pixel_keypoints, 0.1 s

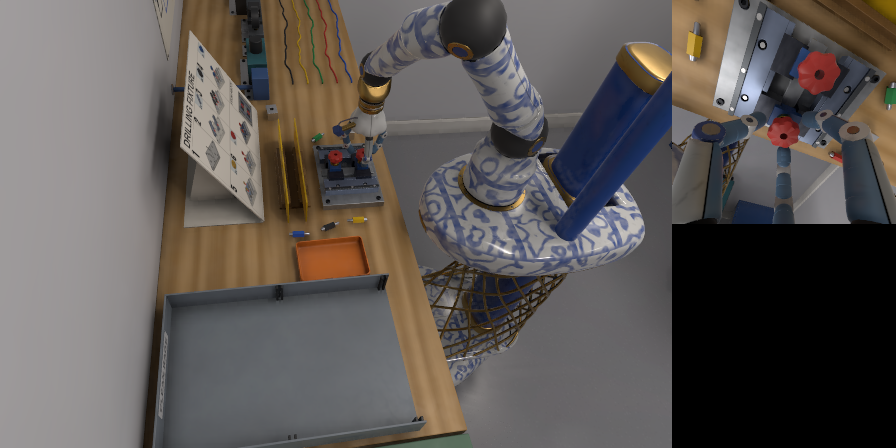R 70 -182 1189, -7 60 79, -7 -80 60, 47, tips 0 -31 146, 28 16 147, -27 16 147. Base. Camera 910, 7 -60 -79

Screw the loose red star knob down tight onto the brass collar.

R532339500532404505520383496t500500500i500500499m500500500
